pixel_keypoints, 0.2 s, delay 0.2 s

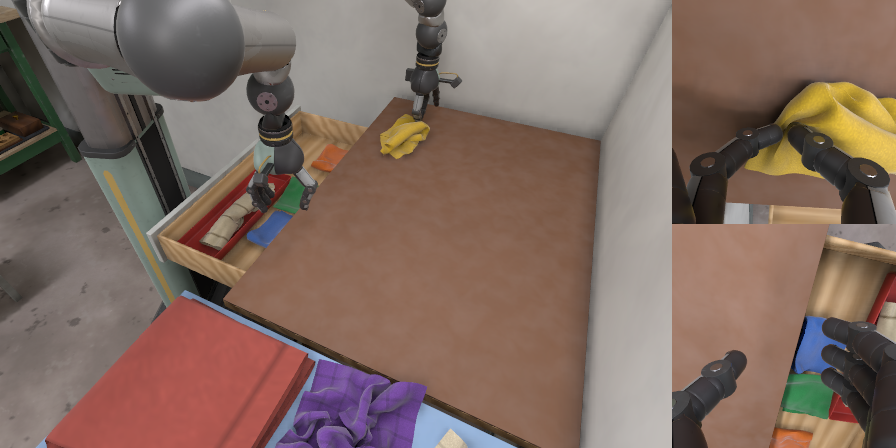R -103 -47 807, 1 72 70, -98 -13 14, 60, tips 0 -39 145, 23 38 147, 0 38 147, -23 38 146. L 243 -311 1153, 2 71 70, -45 63 -63, 3, tips 0 12 144, 23 -92 138, 0 -9 145, -23 -95 136. Base. Camera 1429, -2 -71 -70

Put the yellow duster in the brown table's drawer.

R442389500468467499429461501t500500500i500500500m500500500r500500500 L589277502580342495585331510t500513501i500489491m500486501r500492493 B500500500
